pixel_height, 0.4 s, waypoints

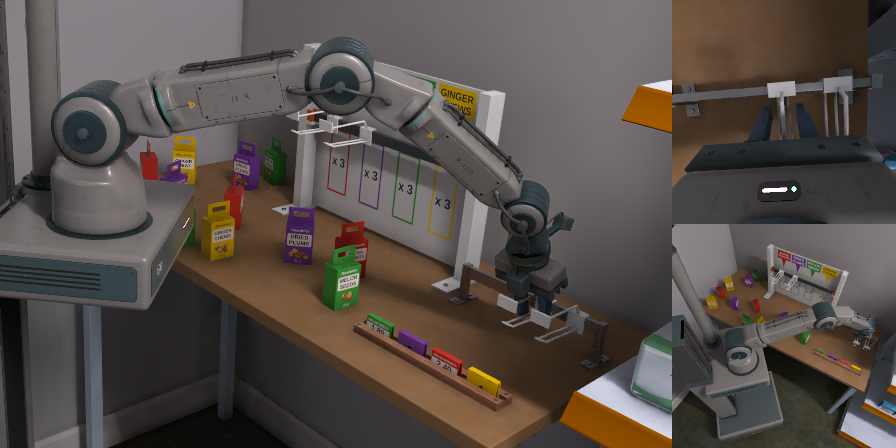R 391 655 1332, 27 93 26, 69 0 -72, 33. Base. Camera 707, 3 36 93, 100 -8 0

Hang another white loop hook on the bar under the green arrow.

R533316046500500499500 B500500500
